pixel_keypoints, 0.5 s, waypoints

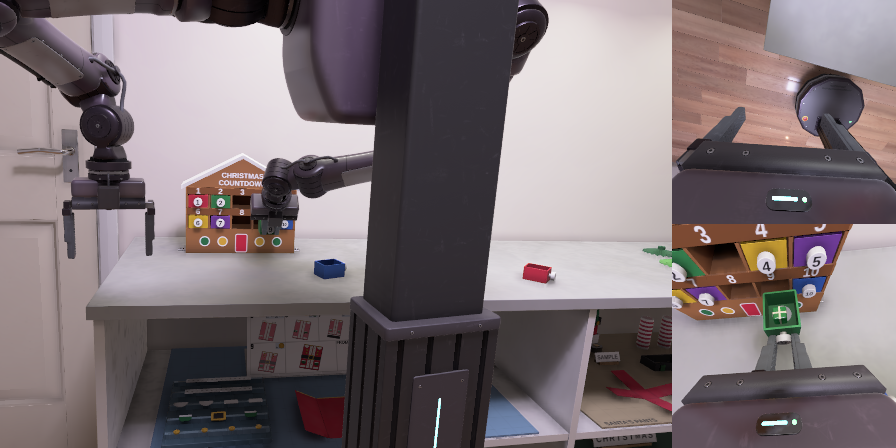R -166 14 1320, -19 57 80, 97 1 23, 20. L -384 43 888, -6 98 20, 93 -2 36, 110. Base. Camera 372, 6 -98 -20

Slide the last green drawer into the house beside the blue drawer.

R434463503423506503436506502 L275432500317534500235538500 B500500500
